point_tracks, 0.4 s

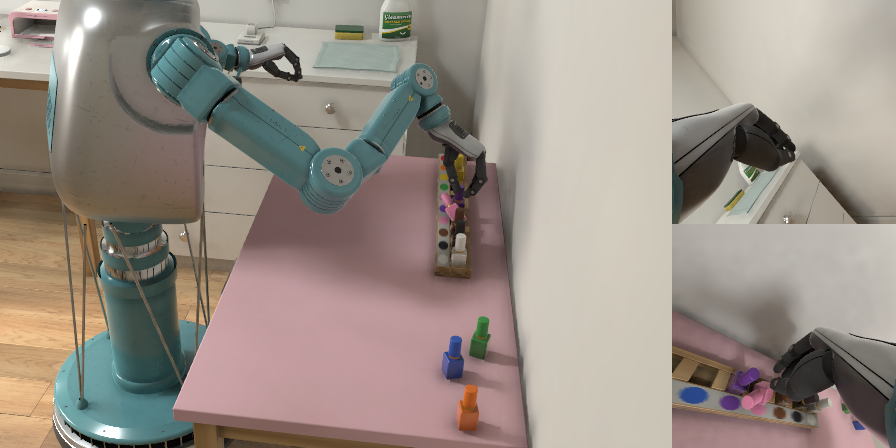R 247 -70 1536, 0 90 43, 89 20 -42, 8, tips 15 36 124, 21 59 126, 4 59 125. L -104 -382 2042, 64 50 58, -68 72 13, 0, tips 14 -43 124, 21 -53 125, 4 -49 125. Base. Camera 1560, 3 -86 -51
0: (466.0, 128.2, 1.484)
1: (455.0, 185.8, 1.542)
2: (468.8, 188.3, 1.530)
3: (0.015, 0.036, 0.124)
4: (0.021, 0.059, 0.126)
5: (0.004, 0.059, 0.125)
10: (262.5, 46.0, 1.973)
11: (292.2, 78.1, 2.044)
12: (297.4, 72.3, 2.041)
13: (0.014, -0.043, 0.124)
14: (0.021, -0.053, 0.125)
15: (0.004, -0.049, 0.125)
base: (0.000, 0.000, 0.000)

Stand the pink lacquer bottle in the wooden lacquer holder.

0: (450.3, 123.7, 1.487)
1: (446.0, 182.4, 1.546)
2: (471.0, 182.6, 1.521)
3: (0.015, 0.023, 0.124)
4: (0.021, 0.070, 0.125)
5: (0.004, 0.069, 0.125)
10: (262.6, 46.0, 1.973)
11: (292.2, 78.1, 2.044)
12: (297.4, 72.3, 2.041)
13: (0.013, -0.045, 0.123)
14: (0.021, -0.051, 0.124)
